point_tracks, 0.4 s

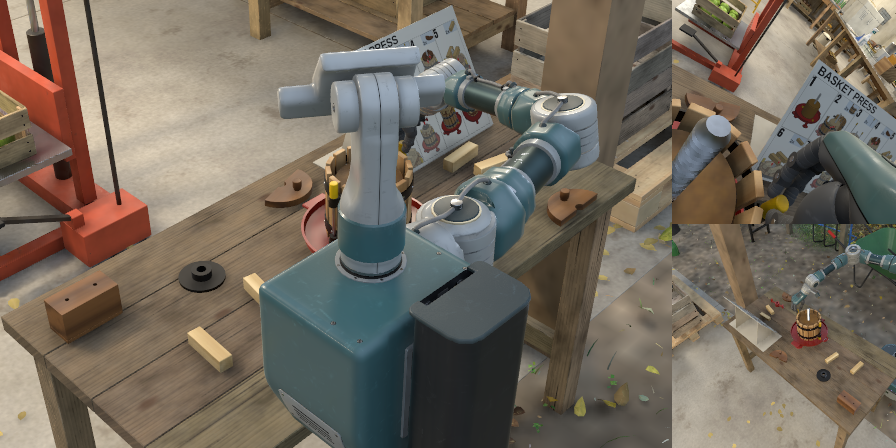R 128 -157 1957, 0 75 66, -45 -59 67, 8, tips 15 33 124, 24 56 125, 6 58 125, -10 42 58, -22 40 53. Base. Camera 1258, 0 -80 -59
0: (403.6, 90.3, 1.877)
1: (404.7, 145.9, 1.947)
2: (397.5, 138.0, 1.966)
3: (0.015, 0.033, 0.124)
4: (0.024, 0.056, 0.125)
5: (0.006, 0.058, 0.125)
6: (-0.010, 0.042, 0.058)
7: (-0.022, 0.040, 0.053)
base: (0.000, 0.000, 0.000)

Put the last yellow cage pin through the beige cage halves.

0: (404.3, 90.6, 1.877)
1: (405.7, 146.5, 1.946)
2: (397.9, 138.0, 1.967)
3: (0.015, 0.032, 0.124)
4: (0.024, 0.057, 0.125)
5: (0.006, 0.059, 0.125)
6: (-0.010, 0.042, 0.057)
